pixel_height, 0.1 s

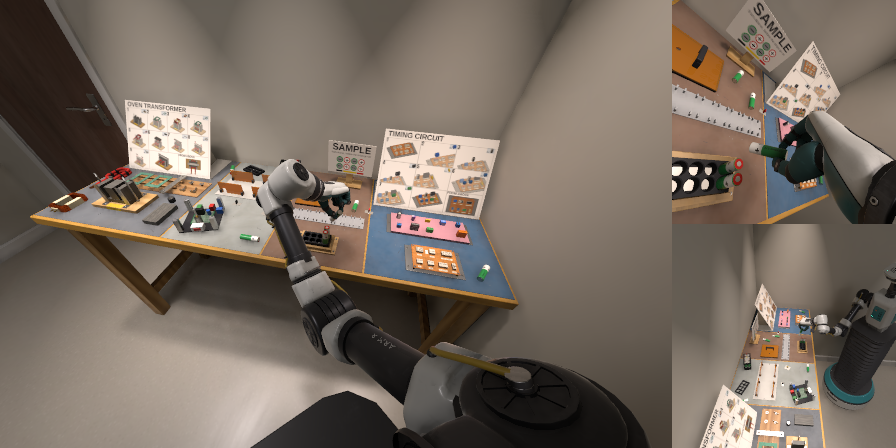R 23 429 526, 34 94 2, 56 -21 80, 5, tips 16 33 124, 15 61 126, 7 45 64, -10 43 57, -22 42 52. Base. Head -30 38. Camera 566, 3 67 74, 100 -4 0

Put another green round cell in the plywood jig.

R331210138489491487495t501508497i501491497m500500500r500500500l500499500 B500500500 E500500
